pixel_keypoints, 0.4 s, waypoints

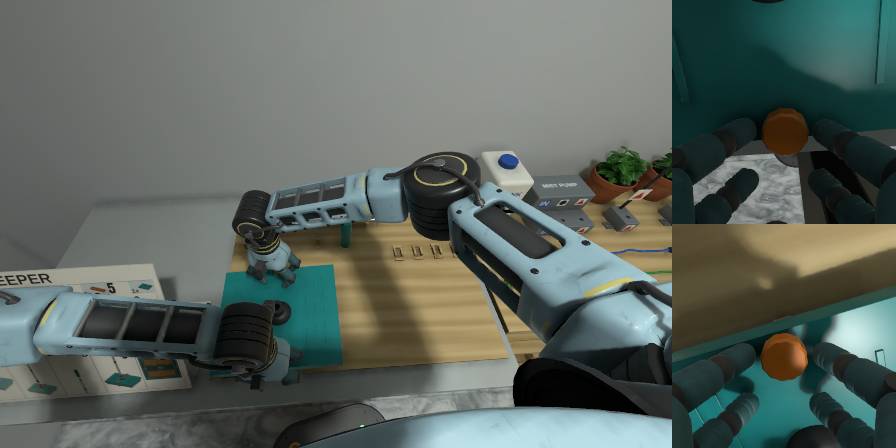R -140 121 664, 0 61 79, 98 16 -12, 34, tips 18 -25 131, 19 26 131, -19 25 131, -19 -25 131. L -119 280 540, 0 61 79, 100 1 -1, 34, tips 18 25 131, 19 -25 131, -19 -25 131, -19 24 131. Base. Camera 685, 0 -61 -79

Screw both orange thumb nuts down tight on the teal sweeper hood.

R440530506437584479457559530t500500500i500500500m500500500r500500500 L434684513453692534437726488t500500500i500500500m500501500r500500500 B500500500
